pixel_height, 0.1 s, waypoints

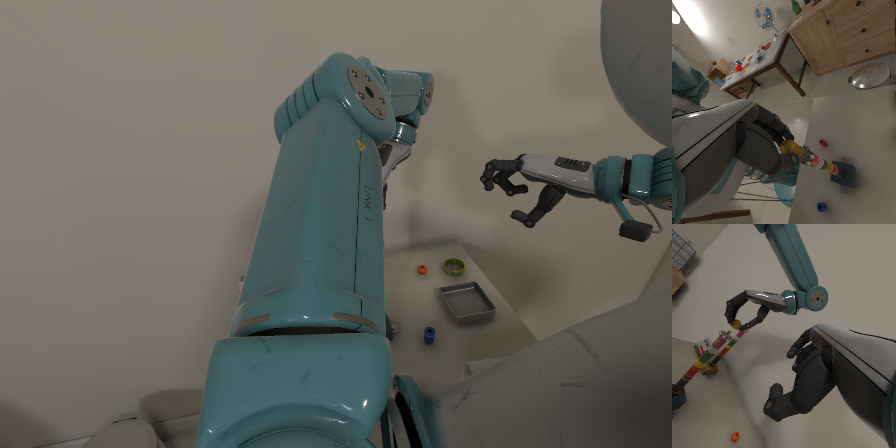R 246 303 489, -47 79 39, -61 -62 50, 30, tips 16 16 107, 16 78 108, 6 43 74. L 37 327 506, 0 100 0, 58 0 81, 18, tips 15 -30 124, 24 -63 125, 6 -63 125. Base. Camera 635, -5 55 84, 100 9 0

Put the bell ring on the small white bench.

R497202333501500500501t500500500i500500500m500500501 L372215317500501500484t501487496i499507498m500507497 B499500500
